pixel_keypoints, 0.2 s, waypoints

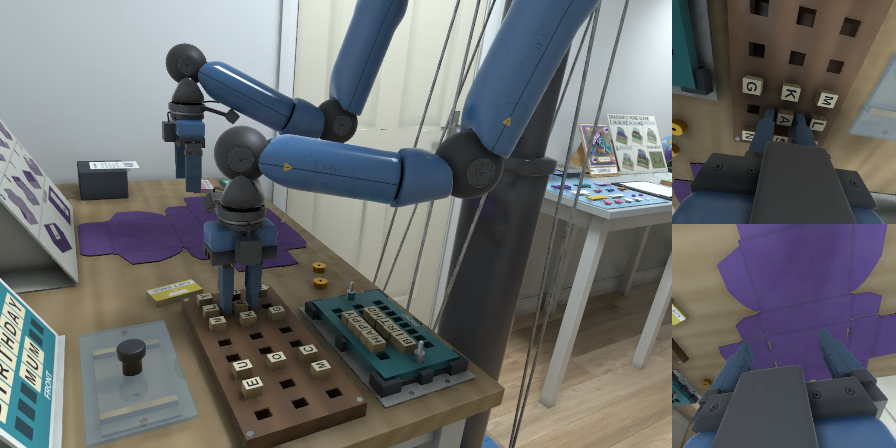R -304 -92 959, -9 94 33, -46 -33 82, 94. L -146 115 706, -9 94 33, -87 9 -48, 29. Base. Camera 369, 9 -94 -33

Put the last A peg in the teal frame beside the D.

R351343500 L405500500396613510409610490 B500500500
